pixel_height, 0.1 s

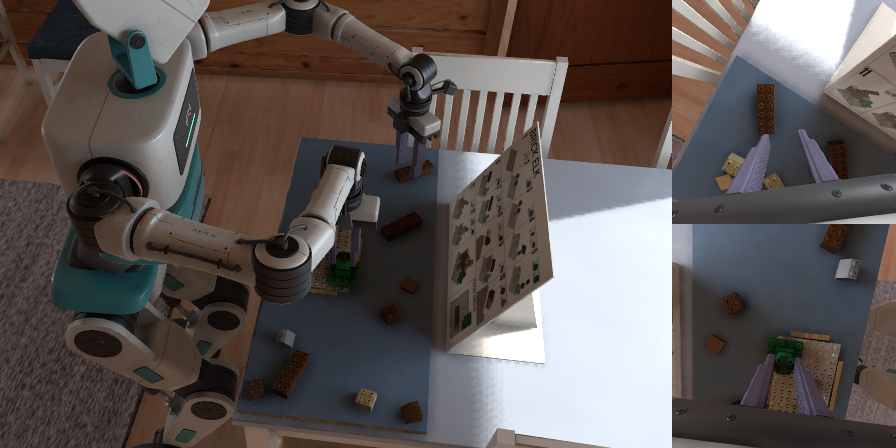R 25 1138 970, 0 100 0, -99 0 15, 30. L 178 1139 1254, 0 100 0, 55 0 -83, 45. Base. Camera 1224, 1 73 68, 100 -1 0

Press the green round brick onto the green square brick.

R343258083500500500470 B500500500
